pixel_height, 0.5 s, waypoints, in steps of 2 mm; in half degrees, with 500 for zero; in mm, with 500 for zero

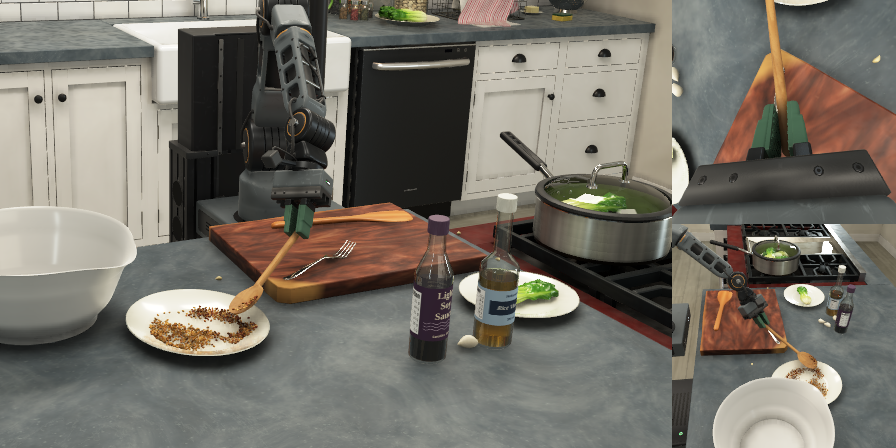R -36 621 1733, -7 79 -61, -92 19 35, 11. Camera 1638, 2 33 94, 100 -5 0

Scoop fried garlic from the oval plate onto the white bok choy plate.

R354206522489493492489
